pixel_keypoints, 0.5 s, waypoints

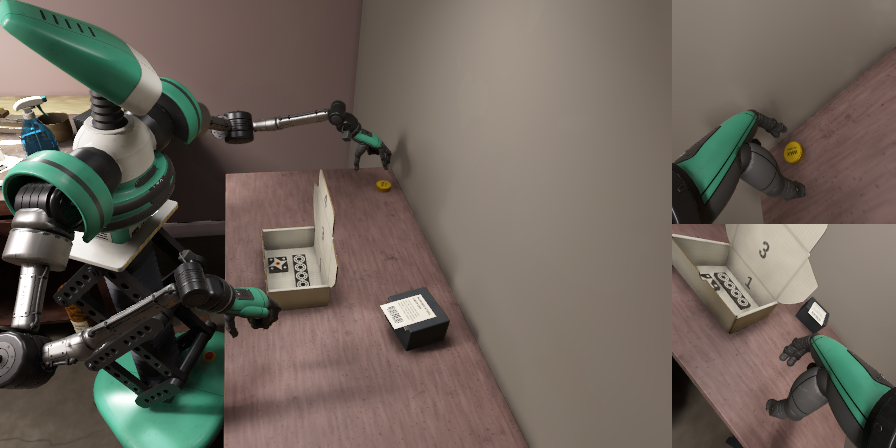R -183 217 1011, -5 77 64, 86 -30 42, 60, tips 14 9 124, 23 85 125, 6 84 125, -10 40 66, -22 39 60. L 118 -196 1577, 5 76 65, -100 9 -3, 81, tips 15 1 125, 23 -96 127, 6 -95 126, -10 -40 66, -21 -39 60. Base. Camera 1805, 6 -78 -63

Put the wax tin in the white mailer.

R411592500t500500500i500500500m500500500r500500500l500500500 L538367508528417505551405517t500486501i500500500m500507500r500500497l500500497 B500500500
